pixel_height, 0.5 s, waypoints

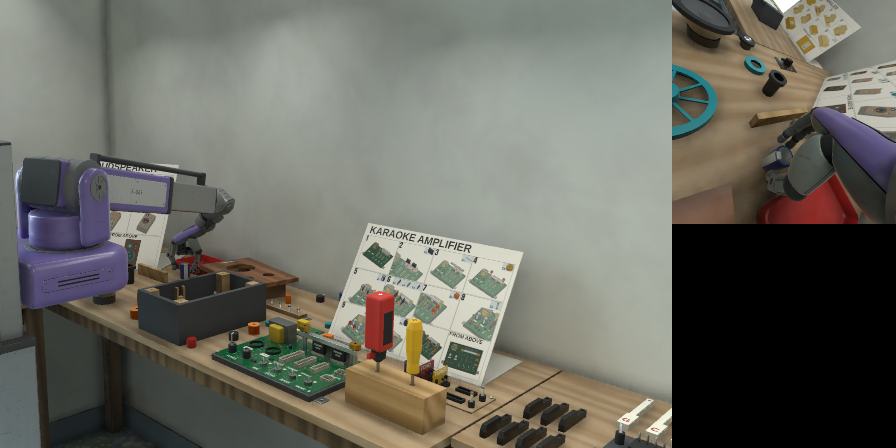R -446 606 2211, 0 100 -1, -99 0 11, 42, tips 15 19 122, 24 76 123, 6 76 123, -8 32 78, -19 32 71. Base. Camera 646, 1 21 98, 100 -3 0

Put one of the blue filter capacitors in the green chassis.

R184264041500500500488t500506500i500494500m500491500r500500500l500500500 B500500500
